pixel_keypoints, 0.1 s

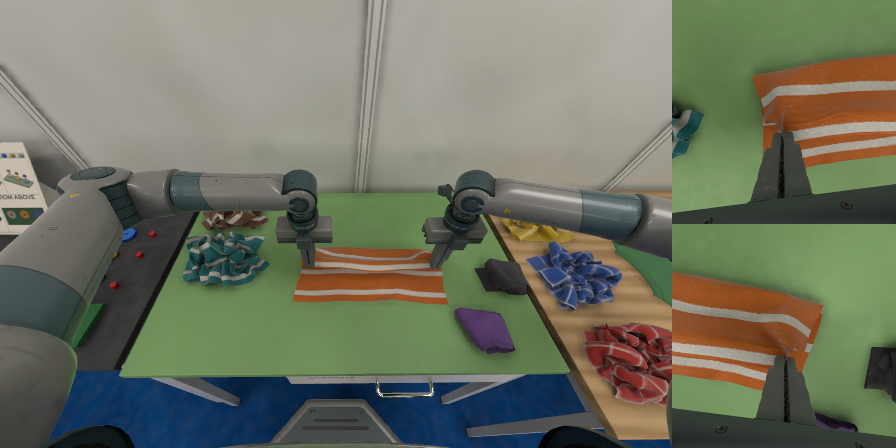R 276 109 689, 0 67 75, 100 -1 1, 2. L -73 106 693, 0 66 75, 100 -1 0, 3. Base. Head 0 48. Camera 1466, 0 -67 -75

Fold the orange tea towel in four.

R612532492596570493601570493 L468529494475567494470567494 B500500500
